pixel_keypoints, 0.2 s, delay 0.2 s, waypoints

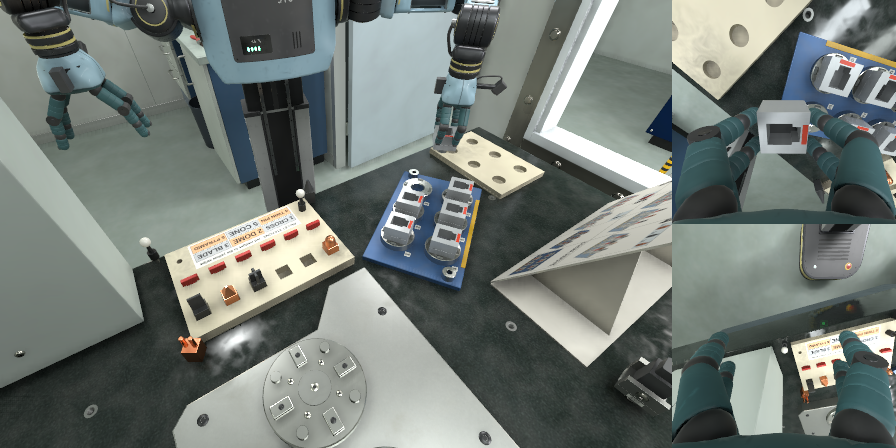R -418 -168 594, 2 70 71, 96 -22 19, 112, tips 19 -66 131, 19 66 131, -19 66 131, -19 -66 131. L 258 -212 765, -1 70 71, -17 70 -69, 45, tips 19 30 130, 19 -31 131, -19 -31 131, -19 30 131. Base. Camera 548, -2 -70 -71

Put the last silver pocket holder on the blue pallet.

R230256500230370500308351500 L613284452608373467592359449t500480494i500532488m500532488r500469489 B500500500
